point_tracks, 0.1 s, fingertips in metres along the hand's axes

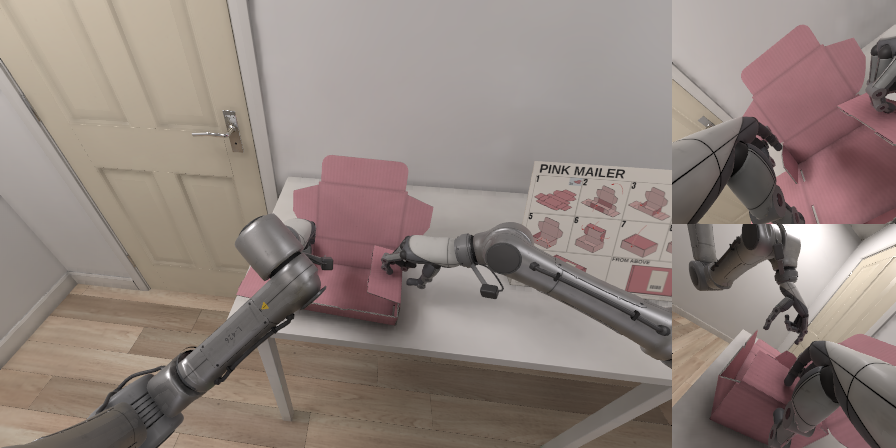R 138 119 702, -35 60 72, -88 -48 -2, 20, tips 15 25 122, 17 76 123, 7 47 80, -11 44 71. L -64 78 693, 3 63 77, -13 77 -62, 62, tips 10 1 134, 17 -105 132, 6 -50 91, -11 -43 77. Base. Camera 644, 0 -74 -67
0: (427.9, 247.0, 0.616)
1: (405.5, 281.1, 0.702)
2: (389.6, 272.4, 0.701)
3 thumb: (0.015, 0.025, 0.122)
4 index: (0.017, 0.076, 0.123)
5 middle: (0.007, 0.047, 0.080)
6 ring: (-0.011, 0.044, 0.071)
10: (299.4, 224.4, 0.600)
11: (302.1, 275.4, 0.667)
12: (309.2, 243.7, 0.719)
13 thumb: (0.010, 0.001, 0.134)
14 index: (0.017, -0.105, 0.132)
15 middle: (0.006, -0.050, 0.091)
16 ring: (-0.011, -0.043, 0.077)
base: (0.000, 0.000, 0.000)

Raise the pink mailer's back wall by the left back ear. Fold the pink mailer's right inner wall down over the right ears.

0: (427.3, 248.7, 0.621)
1: (405.9, 282.8, 0.707)
2: (389.5, 274.0, 0.706)
4 index: (0.016, 0.079, 0.126)
6 ring: (-0.011, 0.044, 0.072)
10: (299.4, 224.5, 0.601)
11: (300.1, 284.3, 0.655)
12: (310.8, 236.6, 0.733)
13 thumb: (0.006, 0.038, 0.117)
14 index: (0.025, -0.141, 0.113)
15 middle: (0.006, -0.133, 0.117)
16 ring: (-0.014, -0.126, 0.117)
base: (0.000, 0.000, 0.001)
